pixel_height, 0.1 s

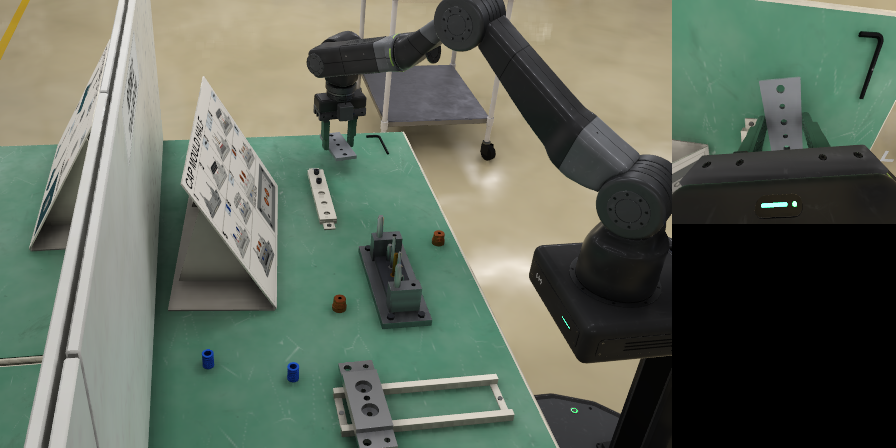R 42 861 1603, 0 100 0, 94 0 33, 50. Base. Camera 917, 2 56 83, 100 -4 0

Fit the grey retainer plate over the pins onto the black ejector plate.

R342147070500502500490 B500500500
